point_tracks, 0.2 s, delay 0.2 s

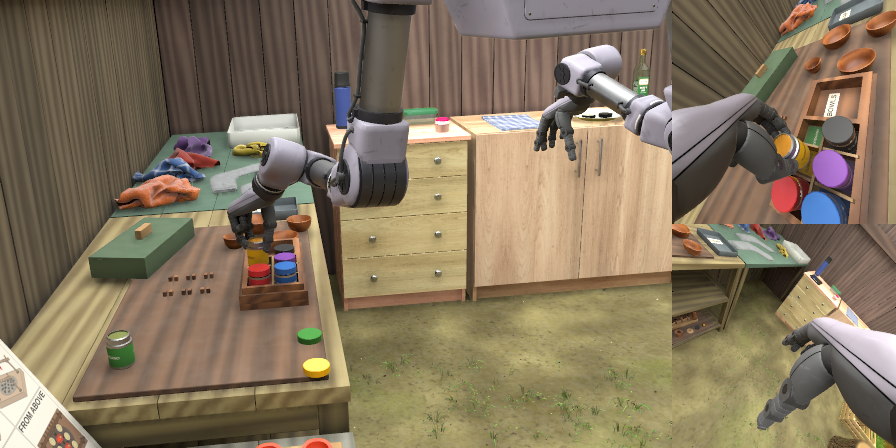R 497 -166 1567, 5 95 31, -32 -28 90, 96, tips 15 -12 123, 26 105 124, 5 106 125, -16 106 122, -40 102 103. L -163 41 1452, 5 95 31, 77 16 -62, 35, tips 14 -23 124, 23 -73 125, 5 -73 125, -12 -43 55, -28 -40 51. Base. Camera 600, -5 -95 -31
0: (557.6, 96.0, 1.529)
1: (571.1, 154.4, 1.514)
2: (539.9, 144.8, 1.619)
3: (0.015, -0.012, 0.123)
4: (0.026, 0.105, 0.124)
5: (0.005, 0.106, 0.125)
6: (-0.016, 0.106, 0.122)
7: (-0.040, 0.102, 0.103)
10: (251.9, 187.4, 1.414)
11: (266.2, 245.2, 1.435)
12: (247.8, 240.4, 1.469)
13: (0.014, -0.023, 0.124)
14: (0.023, -0.073, 0.125)
15: (0.005, -0.073, 0.125)
16: (-0.012, -0.043, 0.055)
17: (-0.028, -0.040, 0.051)
base: (0.000, 0.000, 0.000)

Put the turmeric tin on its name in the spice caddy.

0: (557.6, 96.0, 1.529)
1: (571.0, 154.3, 1.515)
2: (539.8, 144.7, 1.619)
10: (253.7, 195.8, 1.418)
11: (264.9, 252.8, 1.442)
12: (251.6, 249.2, 1.466)
13: (0.019, -0.059, 0.110)
14: (0.021, -0.053, 0.119)
15: (0.005, -0.054, 0.118)
17: (-0.027, -0.040, 0.051)
